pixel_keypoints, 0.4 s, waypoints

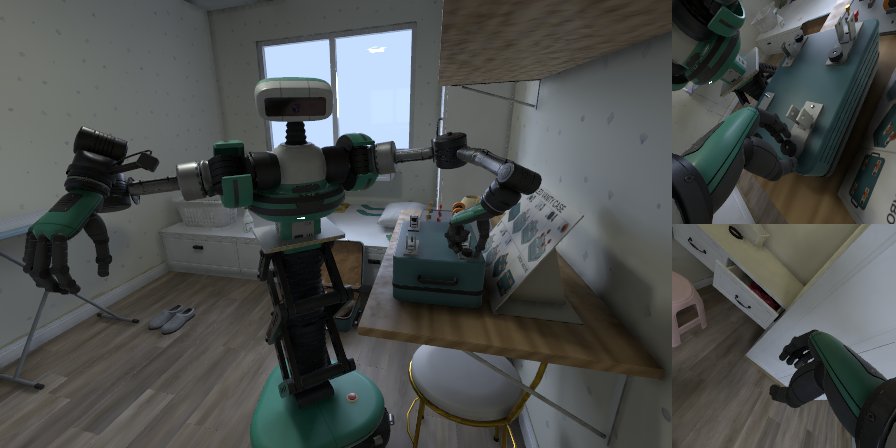R -397 85 513, 5 95 30, -17 30 -94, 42, tips 15 18 125, 21 75 125, 4 76 125, -12 76 122, -28 78 109. L 332 66 816, 3 95 30, 64 21 -74, 31, tips 15 -24 125, 24 -70 125, 6 -70 125, -10 -41 65, -22 -39 59. Base. Camera 1336, -4 -95 -30

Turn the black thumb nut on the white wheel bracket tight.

R230468501270563505232592497t500500499i500500500m500500501r500500500l500500500 L634469502641536522617537482t500500500i501500500m500500500r500500500l500501500 B500500500
